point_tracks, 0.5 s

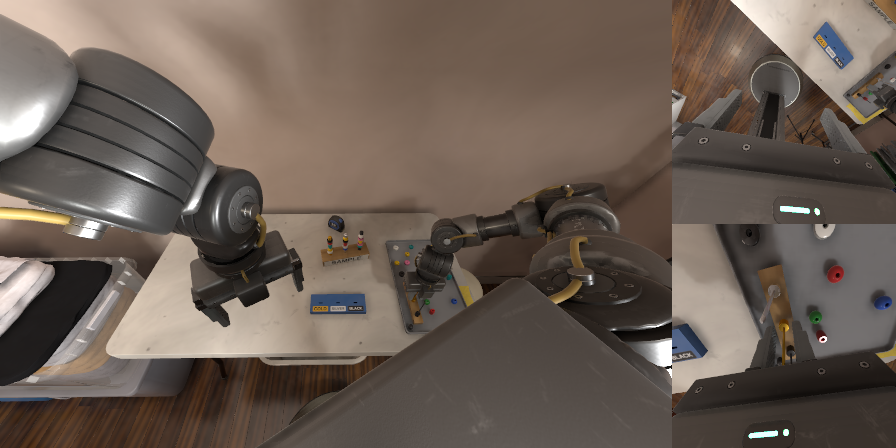R 268 242 766, 0 68 73, 100 -2 1, 23. L -117 121 365, 0 68 73, 88 -35 32, 110. Base. Camera 780, 0 -68 -73
0: (424.9, 276.7, 0.678)
1: (408.1, 295.0, 0.765)
2: (421.0, 294.7, 0.766)
10: (238.5, 255.5, 0.277)
11: (299.5, 281.3, 0.386)
12: (219.4, 318.2, 0.344)
base: (0.000, 0.000, 0.000)

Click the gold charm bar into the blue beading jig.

0: (424.3, 277.8, 0.681)
1: (411.0, 295.7, 0.769)
2: (417.0, 295.6, 0.769)
10: (238.4, 255.7, 0.277)
11: (299.5, 281.4, 0.386)
12: (219.3, 318.3, 0.344)
